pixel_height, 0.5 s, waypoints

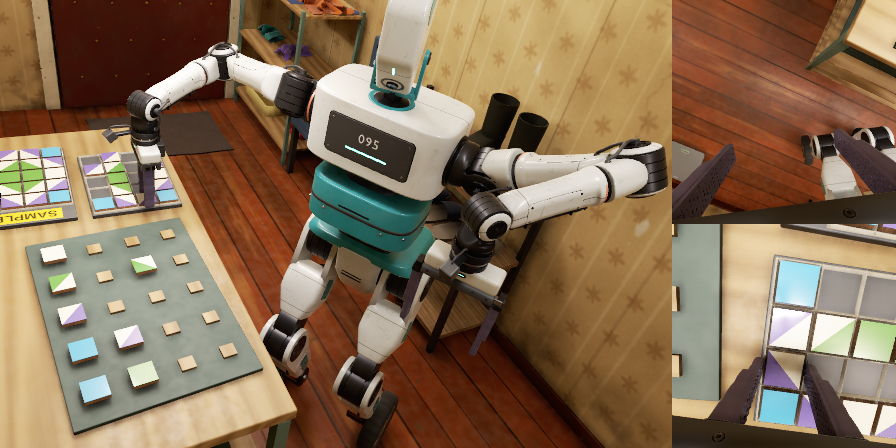R -337 941 1251, 0 100 0, -44 0 90, 54. L 325 755 728, 0 100 0, -87 0 49, 128. Base. Camera 971, 11 60 79, 98 -17 0

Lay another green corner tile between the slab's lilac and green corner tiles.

R144197067500498500506 L439327216 B500500500
